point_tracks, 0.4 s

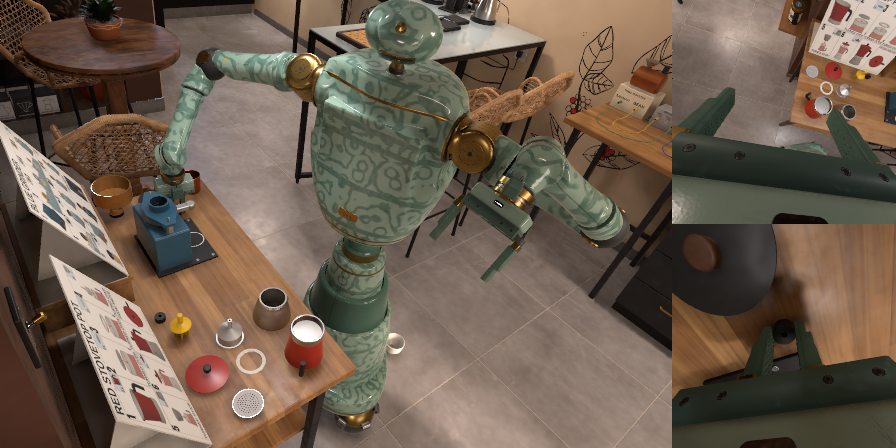R -509 -44 1495, -14 76 64, 87 -22 44, 25. L 224 53 838, -63 77 13, -63 -59 51, 110. Base. Camera 1005, 14 -76 -63
0: (172.5, 178.5, 1.419)
1: (168.5, 210.7, 1.485)
2: (182.9, 207.8, 1.505)
10: (505.1, 200.5, 0.823)
11: (433.4, 230.7, 0.871)
12: (488.9, 276.1, 0.805)
base: (0.000, 0.000, 0.000)

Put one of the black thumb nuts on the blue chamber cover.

0: (172.5, 173.1, 1.410)
1: (170.1, 205.5, 1.479)
2: (181.3, 203.1, 1.495)
10: (505.1, 200.6, 0.823)
11: (433.5, 230.8, 0.871)
12: (488.9, 276.3, 0.805)
